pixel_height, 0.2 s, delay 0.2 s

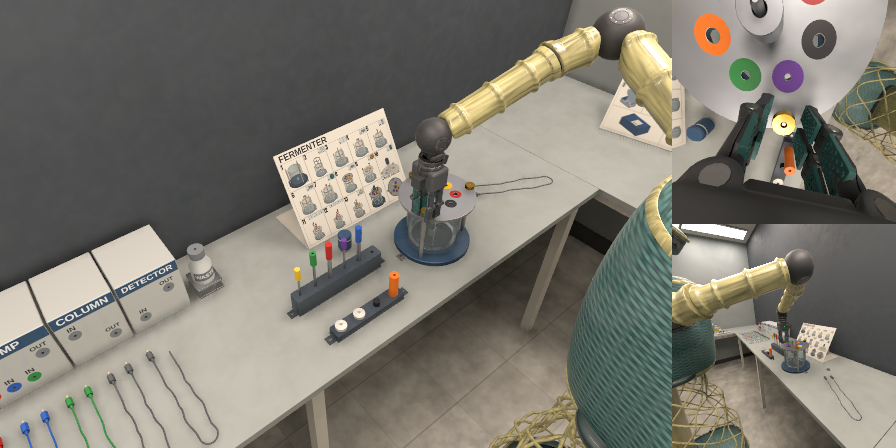R 214 912 1036, 1 100 0, 59 -1 -81, 36. Base. Camera 1112, -2 68 73, 100 3 0

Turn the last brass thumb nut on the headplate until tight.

R425208201499405500500 B500500500
